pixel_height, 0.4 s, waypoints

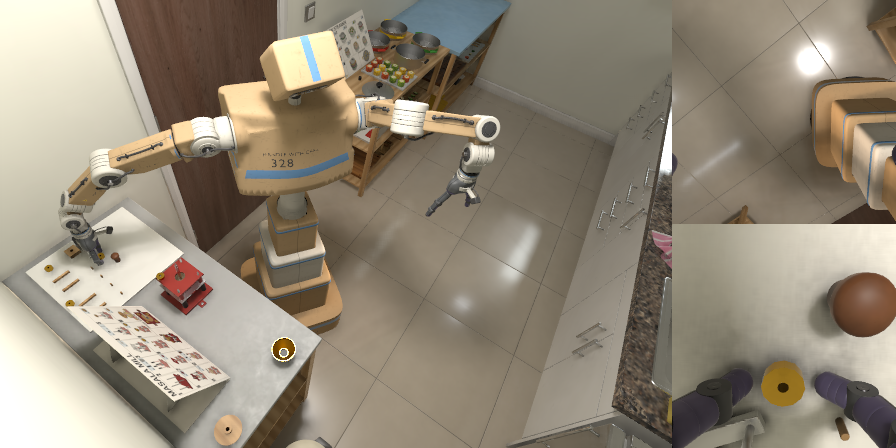R -758 1279 753, 0 100 0, 42 0 -91, 37, tips 0 -27 146, 0 27 147. L 466 903 780, 0 100 0, -94 0 -35, 126, tips 0 75 146, 0 -74 147. Base. Camera 1305, 8 79 60, 99 -10 0

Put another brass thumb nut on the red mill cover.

R099254027500500500490t500504500i500495500 L448207402500500500500 B500500500
